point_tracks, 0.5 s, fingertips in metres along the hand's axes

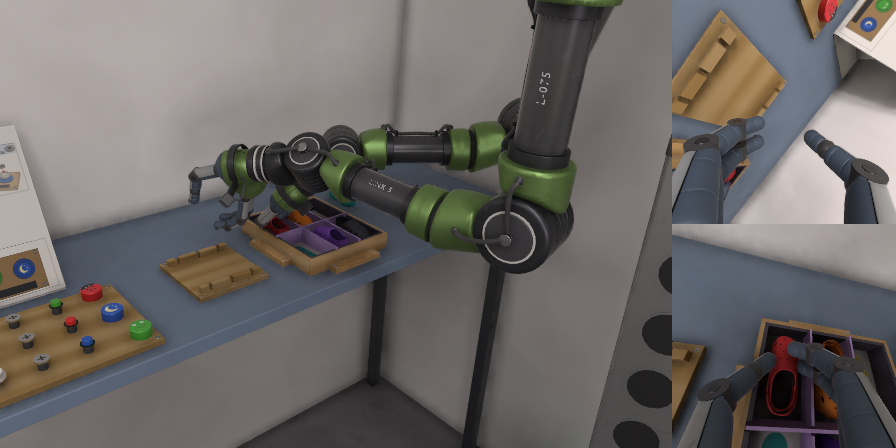R -132 -15 1303, -43 37 82, 64 -52 57, 16, tips 0 -17 146, 12 12 146, -12 20 147. L -222 -27 1128, -59 50 63, -75 -63 -20, 43, tips 0 31 145, 12 -29 147, -12 -29 147. Base. Camera 594, 4 -90 -42
0: (292.1, 191.3, 1.204)
1: (263.6, 220.2, 1.293)
2: (276.0, 210.9, 1.313)
3 thumb: (0.000, -0.017, 0.146)
4 index: (0.012, 0.012, 0.146)
5 middle: (-0.012, 0.020, 0.147)
10: (243.0, 169.6, 1.052)
11: (194.5, 196.2, 1.122)
12: (222.7, 218.8, 1.134)
13 thumb: (0.000, 0.031, 0.145)
14 index: (0.012, -0.029, 0.147)
15 middle: (-0.012, -0.029, 0.147)
base: (0.000, 0.000, 0.000)

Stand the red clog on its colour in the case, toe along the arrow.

0: (293.3, 181.8, 1.200)
1: (259.0, 215.6, 1.279)
2: (282.6, 198.4, 1.318)
3 thumb: (0.000, -0.036, 0.145)
4 index: (0.012, 0.029, 0.147)
5 middle: (-0.012, 0.032, 0.147)
10: (244.1, 169.4, 1.054)
11: (194.7, 195.5, 1.122)
12: (224.4, 219.0, 1.136)
13 thumb: (0.000, 0.032, 0.145)
14 index: (0.012, -0.031, 0.147)
15 middle: (-0.012, -0.031, 0.147)
